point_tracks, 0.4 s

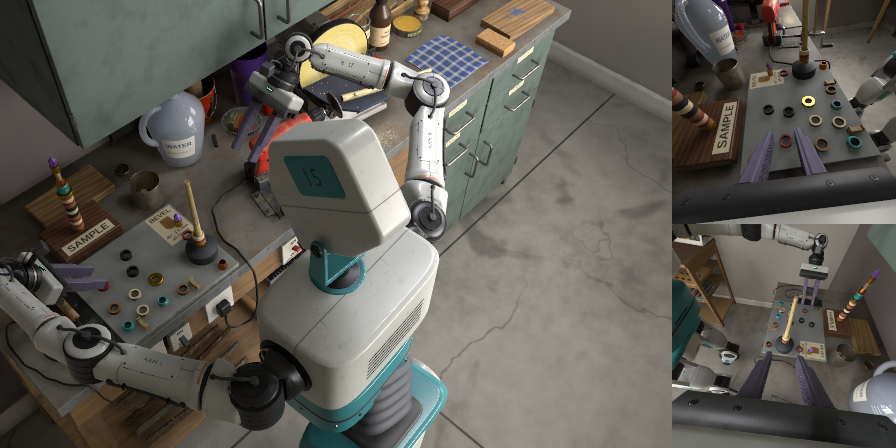R -204 -166 1643, -48 84 27, -73 -55 42, 44. L -550 121 1649, 48 6 88, 71 56 -42, 37. Base. Camera 1436, 2 -63 -78
0: (268.6, 102.8, 1.611)
1: (254.2, 156.8, 1.629)
2: (235.1, 142.5, 1.656)
10: (49.2, 276.9, 1.544)
11: (99.9, 283.8, 1.637)
12: (85.5, 269.0, 1.661)
base: (0.000, 0.000, 0.000)

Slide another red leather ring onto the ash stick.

0: (268.5, 102.8, 1.611)
1: (254.2, 156.8, 1.629)
2: (235.1, 142.5, 1.656)
10: (54.4, 280.0, 1.561)
11: (104.2, 286.5, 1.655)
12: (89.7, 271.9, 1.679)
